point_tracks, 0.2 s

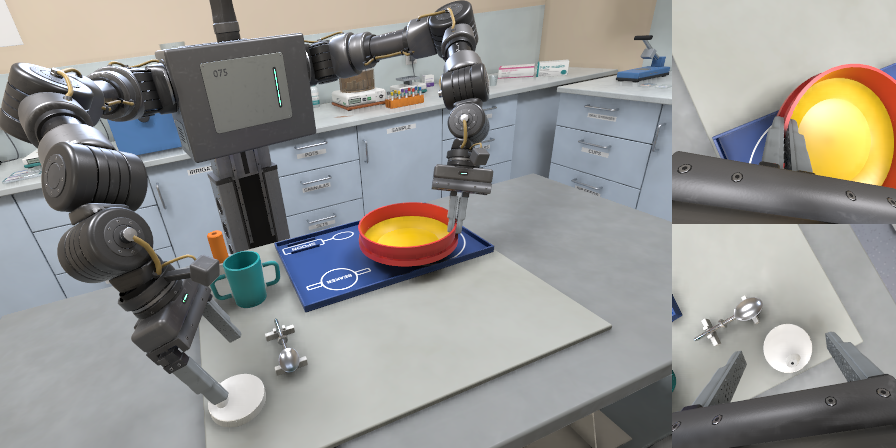R -149 182 514, 51 76 41, 7 44 -90, 95. L 241 7 781, -13 99 3, -97 -13 21, 4. Base. Camera 466, -11 -89 -45
0: (160.7, 298.5, 0.465)
1: (230.5, 329.7, 0.566)
2: (213.8, 395.8, 0.463)
10: (461.9, 167.3, 0.777)
11: (447.8, 225.5, 0.783)
12: (459.9, 227.1, 0.778)
base: (0.000, 0.000, 0.000)

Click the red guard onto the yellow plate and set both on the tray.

0: (161.1, 298.5, 0.466)
1: (231.3, 328.0, 0.570)
2: (212.8, 399.0, 0.459)
10: (472.5, 165.7, 0.805)
11: (455.3, 221.0, 0.816)
12: (465.1, 222.9, 0.809)
